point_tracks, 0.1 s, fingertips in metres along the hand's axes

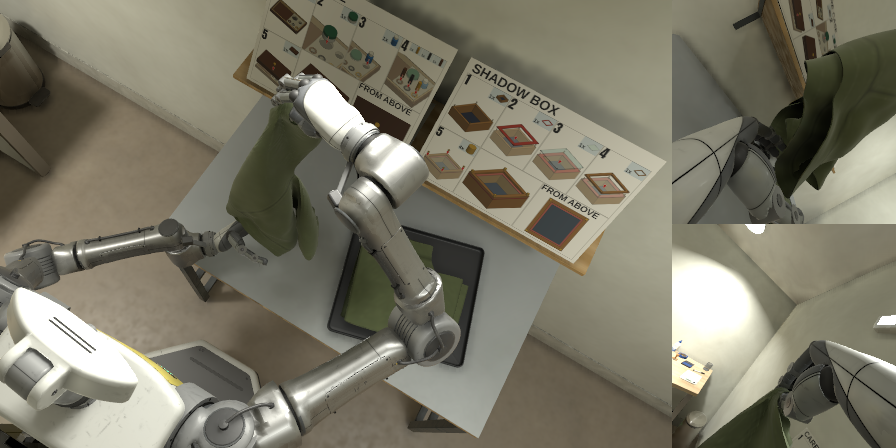R -84 -194 935, -55 -25 80, -44 -73 -53, 0, tips 18 47 133, 23 60 136, 6 58 135, -11 51 131. L -157 47 1419, 88 39 -25, -46 82 -34, 81, tips 11 -3 134, 24 -99 135, 6 -100 135, -11 -100 131. Base. Camera 2322, 8 -34 -94
0: (322.7, 110.7, 0.840)
1: (286.2, 108.6, 0.941)
2: (280.2, 98.3, 0.930)
3 thumb: (0.018, 0.047, 0.133)
4 index: (0.023, 0.060, 0.136)
5 middle: (0.006, 0.058, 0.135)
6 ring: (-0.011, 0.051, 0.131)
10: (230.3, 223.1, 1.450)
11: (260.9, 259.4, 1.402)
12: (281.2, 225.5, 1.436)
13 thumb: (0.011, -0.003, 0.134)
14 index: (0.024, -0.099, 0.135)
15 middle: (0.006, -0.100, 0.135)
16 ring: (-0.011, -0.100, 0.131)
base: (0.000, 0.000, 0.000)

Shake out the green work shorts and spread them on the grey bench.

0: (322.9, 110.6, 0.839)
1: (286.3, 108.5, 0.940)
2: (280.4, 98.2, 0.929)
3 thumb: (0.021, 0.074, 0.120)
4 index: (0.021, 0.038, 0.127)
5 middle: (0.006, 0.049, 0.131)
10: (237.0, 226.5, 1.443)
11: (268.0, 263.0, 1.396)
12: (288.2, 229.0, 1.431)
